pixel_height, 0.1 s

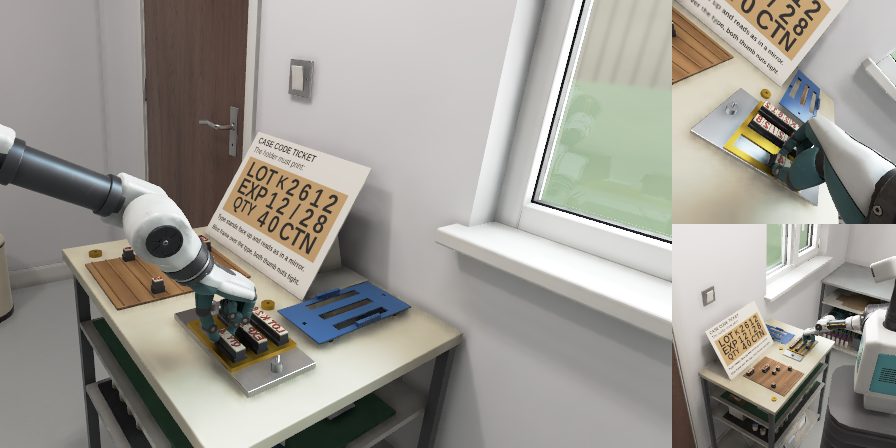R -134 416 629, 0 100 0, 75 -1 67, 4, tips 15 33 124, 16 60 125, 6 45 63, -10 43 56, -22 42 51. Base. Camera 458, 4 33 94, 99 -11 0

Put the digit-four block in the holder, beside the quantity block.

R222330042500500500496t501504499i501495499m500500500r500500500l500500500 B500500500
